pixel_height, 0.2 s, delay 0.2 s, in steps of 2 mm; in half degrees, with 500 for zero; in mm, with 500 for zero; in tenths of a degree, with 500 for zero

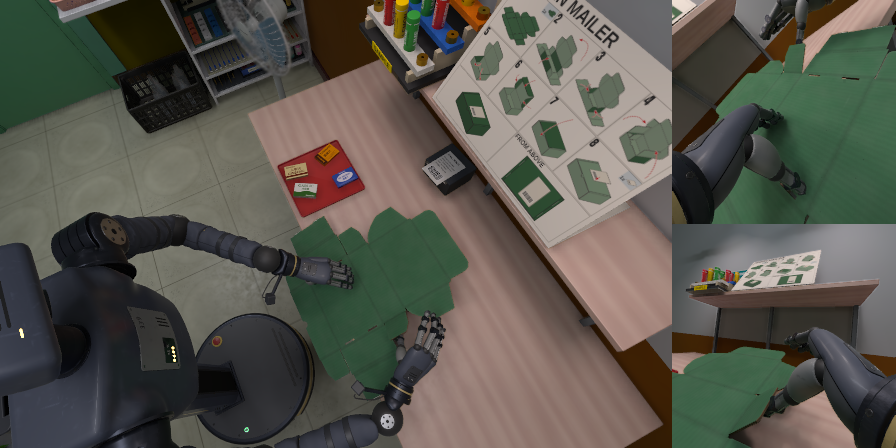R 127 950 126, 15 43 89, 58 -77 28, 96, tips 13 -12 123, 21 106 124, 4 107 125, -13 107 122, -28 104 102. L -90 1053 264, 35 94 -1, -92 35 17, 96, tips 14 14 122, 21 -106 124, 4 -108 125, -13 -107 122, -28 -104 102. Base. Camera 1926, -7 91 40, 100 7 0

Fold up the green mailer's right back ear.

R407302480491500521500t504500500i500500500m500500500r500500500l500500500 L332283429489500520494t503495502m501504501 B500500500
